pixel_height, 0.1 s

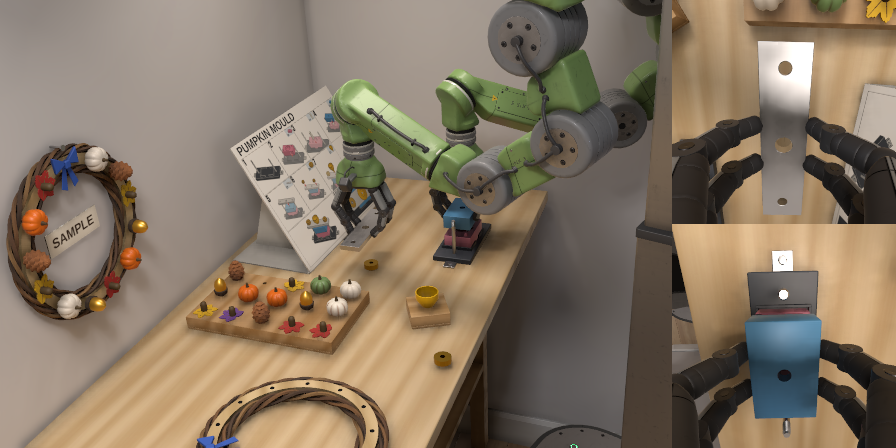R 195 736 1514, 0 100 1, -91 -1 40, 51, tips 18 -33 146, 18 34 146, -18 34 146, -18 -33 146. L -9 712 1432, 0 100 0, -91 0 41, 34, tips 18 25 146, 18 -25 146, -18 -25 146, -18 25 146. Base. Camera 818, -4 44 90, 100 9 0

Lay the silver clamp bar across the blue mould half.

R462210079500500500485t500512497i500481495m500480495r500519495 L364224107500500500485t500483494i500525491m500523492r500477492 B500500500
